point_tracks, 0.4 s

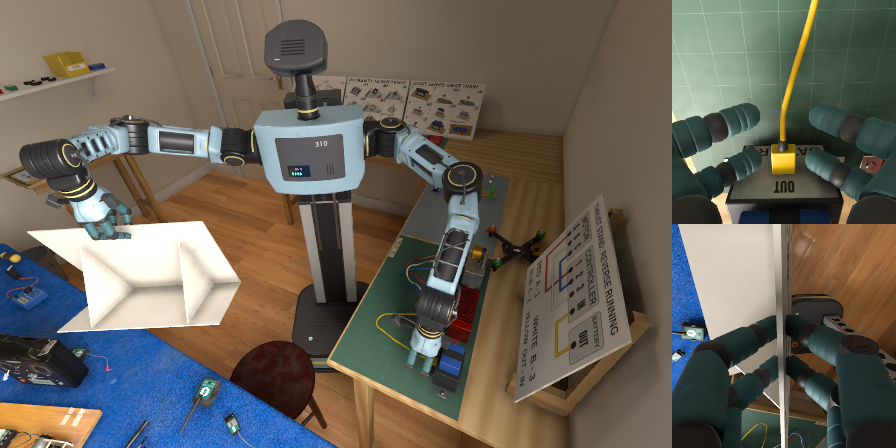R -521 22 757, 6 66 75, -2 -75 66, 0, tips 18 -6 130, 19 6 130, -19 6 130, -19 -6 130. L 220 340 798, 6 77 63, 50 -57 65, 29, tips 19 23 109, 19 -22 109, -19 -23 109, -19 24 109. Base. Camera 800, -8 -78 -62
0: (86.6, 196.4, 0.667)
1: (117.3, 235.4, 0.751)
2: (120.9, 229.0, 0.764)
3: (0.018, -0.006, 0.130)
4: (0.019, 0.006, 0.130)
5: (-0.019, 0.006, 0.130)
6: (-0.019, -0.006, 0.130)
10: (427.7, 330.6, 0.722)
11: (424.6, 348.8, 0.814)
12: (418.4, 365.2, 0.782)
13: (0.019, 0.023, 0.109)
14: (0.019, -0.022, 0.109)
15: (-0.019, -0.023, 0.109)
16: (-0.019, 0.024, 0.109)
base: (0.000, 0.000, 0.000)

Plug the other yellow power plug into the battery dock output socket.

0: (135.8, 202.1, 0.683)
1: (161.2, 239.3, 0.767)
2: (163.5, 233.0, 0.780)
3: (0.018, 0.022, 0.110)
4: (0.019, -0.035, 0.091)
5: (-0.019, -0.034, 0.093)
6: (-0.019, 0.035, 0.092)
10: (409.7, 306.4, 0.709)
11: (408.4, 327.3, 0.801)
12: (399.4, 342.3, 0.771)
16: (-0.019, 0.023, 0.109)
